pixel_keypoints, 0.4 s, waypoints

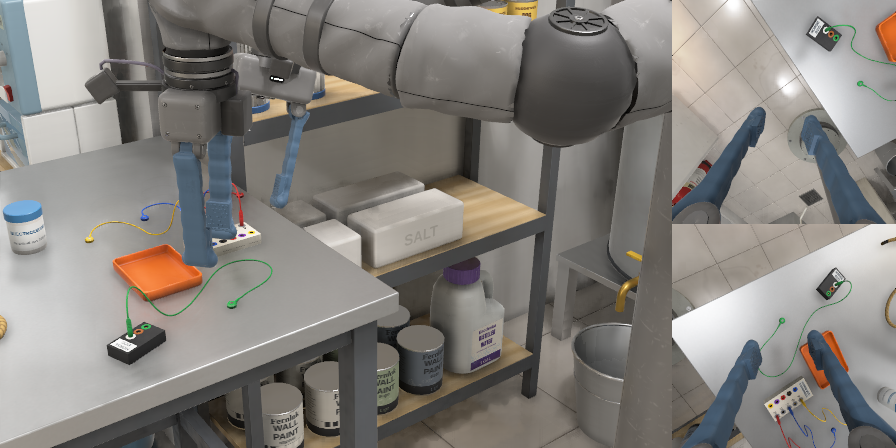R -106 -42 1085, -19 97 11, -92 -14 -35, 58. L -126 13 874, -1 90 44, 20 -43 88, 46. Camera 576, -2 -90 -43

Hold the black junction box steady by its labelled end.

R406387517400536471342504505 L319419545310560534340598550
